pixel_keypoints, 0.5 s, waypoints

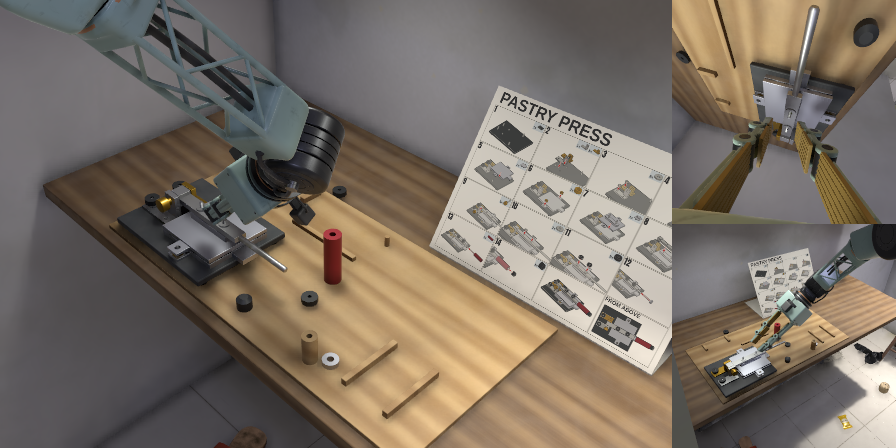R -176 -34 1243, -40 17 90, -72 55 -42, 40. Base. Camera 844, 0 -80 -60

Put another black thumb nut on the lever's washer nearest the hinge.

R427438483408454481410506485
